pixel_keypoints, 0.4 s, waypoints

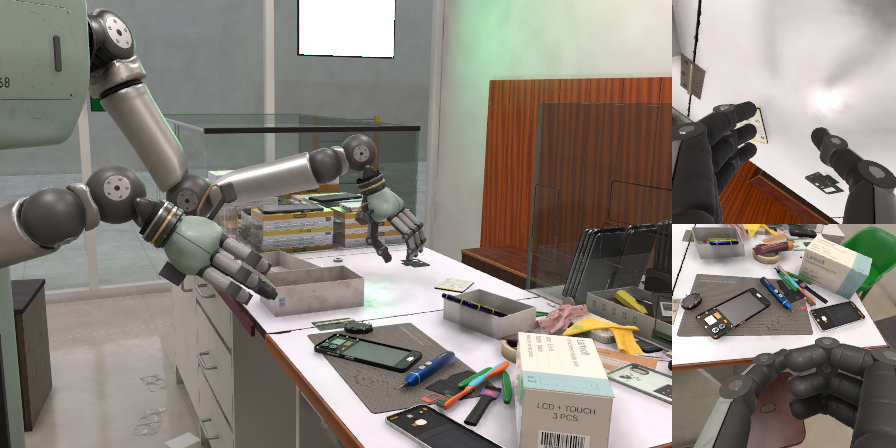R -97 90 893, 81 55 21, 27 -3 -96, 0, tips 0 0 145, 23 11 108, 0 11 108, -23 11 108. L 138 62 1407, 39 90 19, -75 19 64, 53, tips 0 36 145, 23 -35 147, 0 -35 146, -23 -35 147. Camera 417, 1 -98 -20

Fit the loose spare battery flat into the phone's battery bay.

R354525500t500500500i500500500m500500500r500500500 L578479488592557486618544492t500500500i500500500m500500500r500499500
